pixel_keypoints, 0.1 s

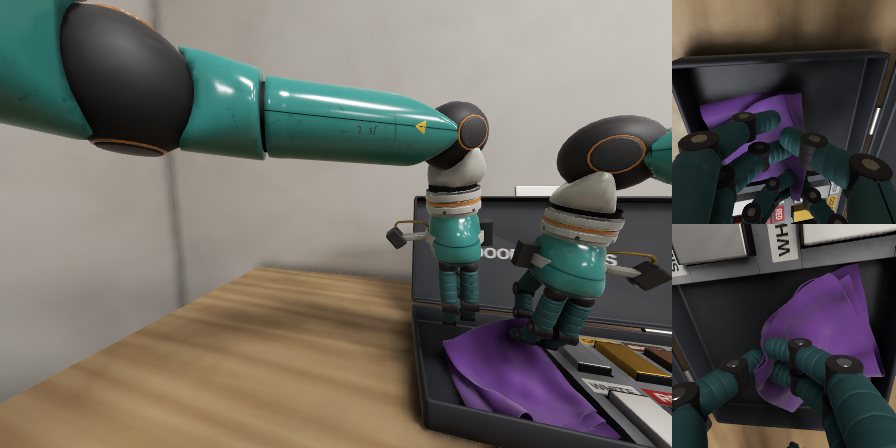R 259 153 300, -5 95 32, -33 29 -90, 0, tips 0 -23 143, 12 -7 142, -12 -7 143. L 169 123 318, 17 95 27, 32 -31 90, 0, tips 0 5 140, 12 -11 146, -12 1 143. Base. Camera 266, 0 -99 -14

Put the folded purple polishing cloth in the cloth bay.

R708557585676659574681675579t500524489i500486491m500484489 L610498514610599562615633477t500522504i500489500m500476505 B500500500
